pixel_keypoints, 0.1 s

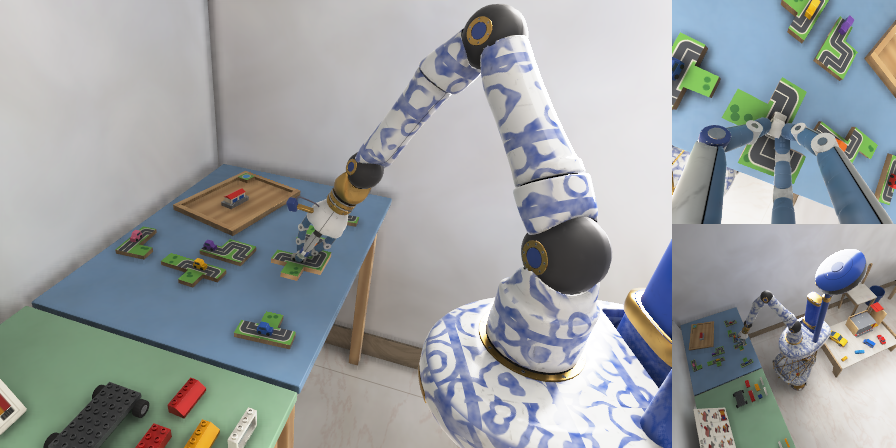R -72 60 1048, -51 66 55, 29 -47 83, 8, tips 0 -25 146, 5 1 147, -5 1 147. Base. Camera 1436, 7 -86 -51

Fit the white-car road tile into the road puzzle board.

R494485500464545496471531504t500514494i478489484m523489484 B503493494
